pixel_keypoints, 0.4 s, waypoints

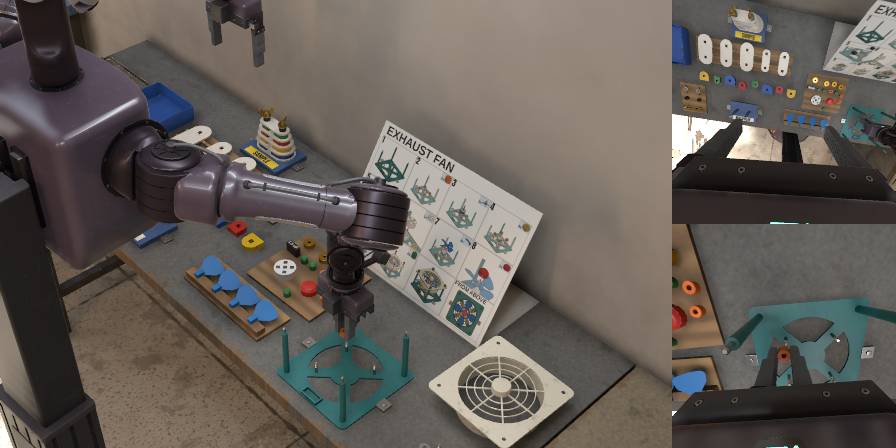R 17 203 1890, 0 76 65, 67 48 -56, 16. L -192 -341 1910, 1 76 65, 73 44 -52, 110. Base. Camera 1452, -1 -76 -65

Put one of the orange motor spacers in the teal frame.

R509596504505656503514669505 L397155501424255501379221501 B500500500
